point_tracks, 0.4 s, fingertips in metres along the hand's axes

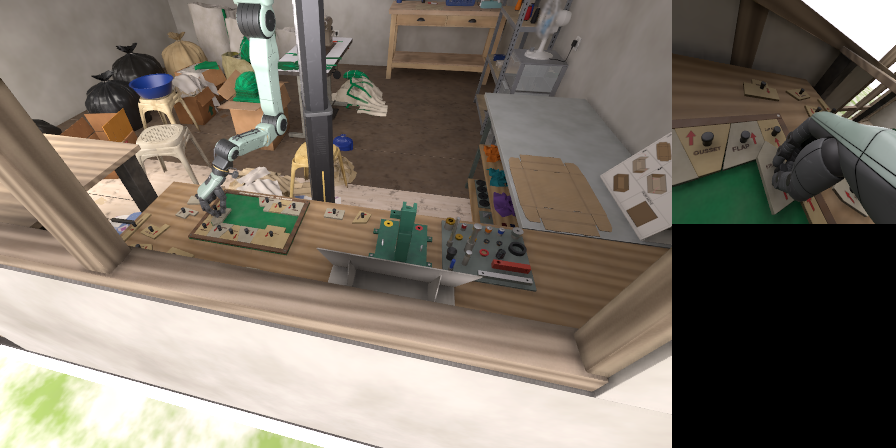R -487 -53 1272, 12 75 66, -88 39 -28, 5, tips 20 43 148, 31 68 150, 8 67 149, -13 51 69. Base. Camera 886, -2 -71 -70
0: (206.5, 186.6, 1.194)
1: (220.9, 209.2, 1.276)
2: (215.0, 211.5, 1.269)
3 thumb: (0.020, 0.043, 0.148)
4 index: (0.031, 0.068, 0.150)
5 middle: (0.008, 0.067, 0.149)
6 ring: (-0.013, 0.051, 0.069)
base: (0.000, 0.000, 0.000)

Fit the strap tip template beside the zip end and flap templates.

0: (207.2, 186.9, 1.195)
1: (220.1, 209.5, 1.279)
2: (215.3, 211.2, 1.273)
3 thumb: (0.021, 0.050, 0.147)
4 index: (0.030, 0.064, 0.149)
5 middle: (0.008, 0.066, 0.149)
